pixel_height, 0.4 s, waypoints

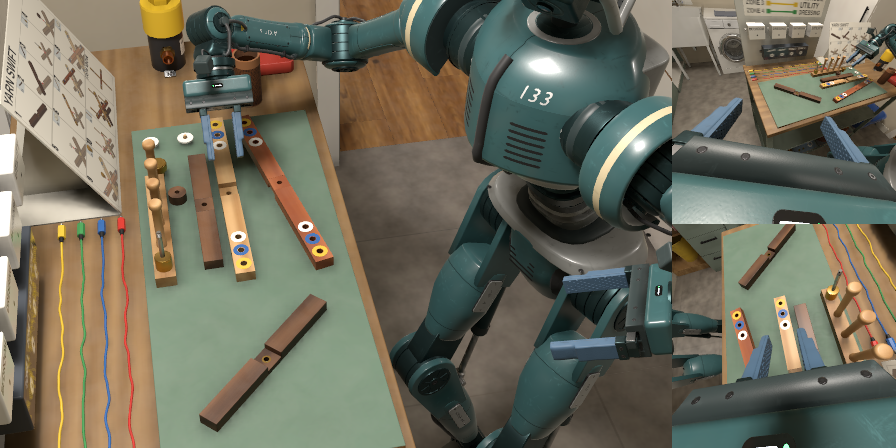R -187 1064 1303, 12 71 -69, -98 0 -18, 36. L 268 891 787, -89 39 23, 29 11 95, 110. Base. Camera 1221, 0 69 73, 100 0 0

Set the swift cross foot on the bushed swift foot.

R197165063519498504500 L568315330 B500500500
